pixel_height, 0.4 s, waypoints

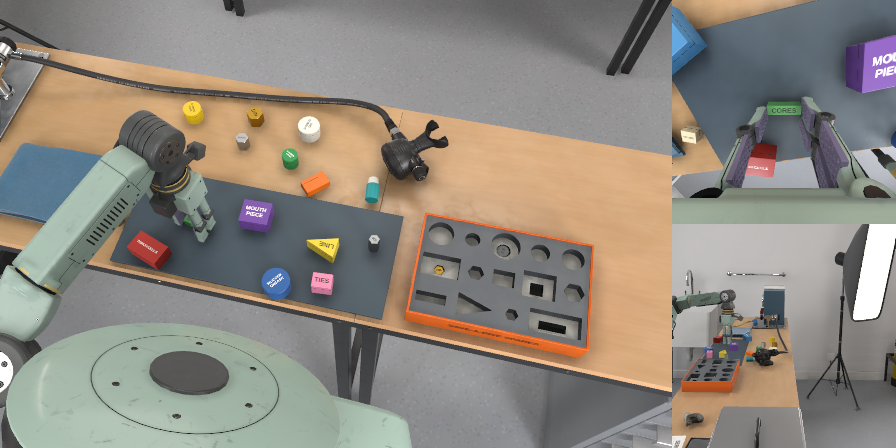R -277 968 515, 0 100 0, 91 0 -41, 41. Camera 1000, -2 89 46, 100 2 0

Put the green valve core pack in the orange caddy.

R188210072500499500494
